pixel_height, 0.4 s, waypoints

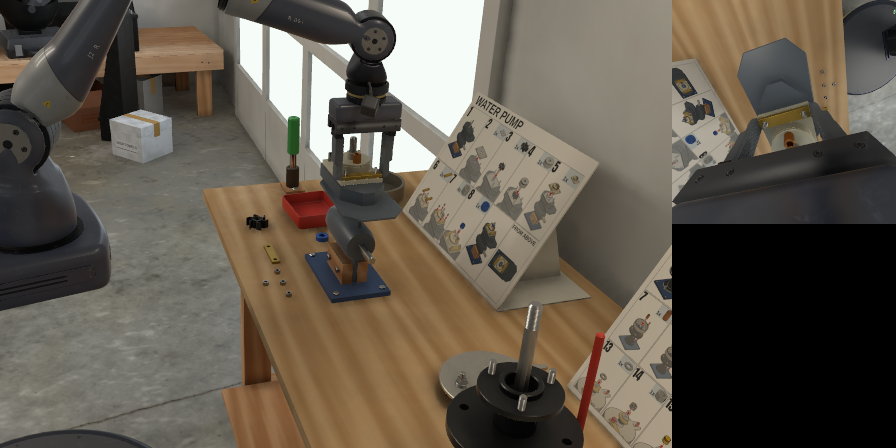R 62 473 1194, -1 100 0, -95 -1 -31, 72. Base. Camera 700, 2 43 90, 100 -4 0

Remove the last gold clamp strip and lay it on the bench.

R360166233500500500490 B500500500
